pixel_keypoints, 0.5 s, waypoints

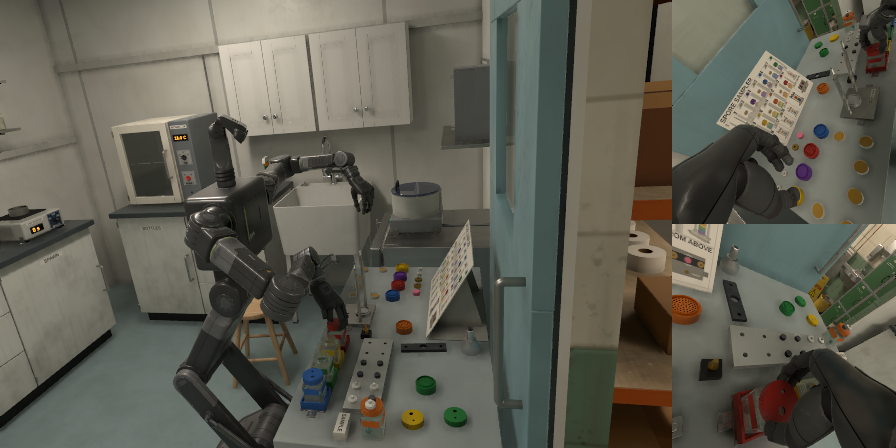R -1 316 1502, 11 94 31, 59 19 -78, 47, tips 15 15 125, 24 77 125, 6 77 125, -10 43 56, -22 42 51. L 106 -58 1911, 10 94 31, -60 -19 78, 27, tips 15 -26 125, 24 -67 125, 6 -68 125, -10 -40 66, -21 -39 60. Base. Camera 867, -10 -94 -32

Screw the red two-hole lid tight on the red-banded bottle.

R495595500492640502506652498t500496500i500504500m500504500r500499500l500500500 L522435500520476503529479498t500500500m500500500r500500500l500500500 B500500500
